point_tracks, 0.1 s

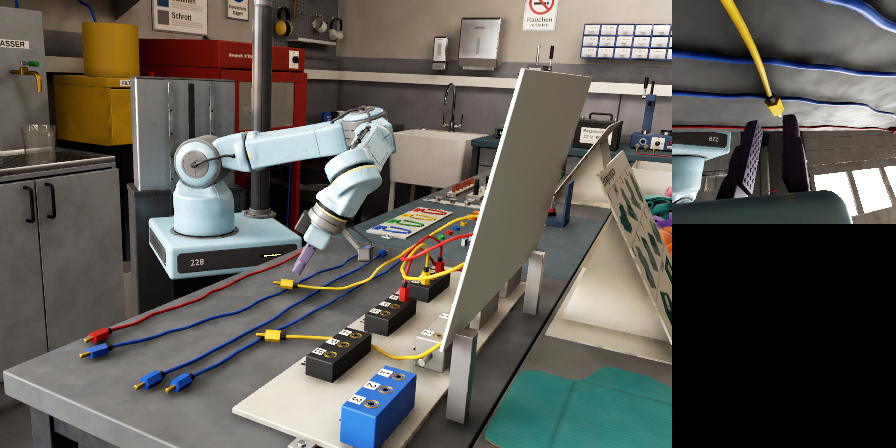R -66 77 1093, -50 84 23, -4 24 -97, 21. Camera 393, 4 -97 -24
0: (331.6, 209.5, 1.065)
1: (299.8, 261.9, 1.113)
2: (297.4, 269.0, 1.073)

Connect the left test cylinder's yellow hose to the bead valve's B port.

0: (326.6, 218.6, 1.069)
1: (294.3, 269.9, 1.117)
2: (291.7, 277.2, 1.077)
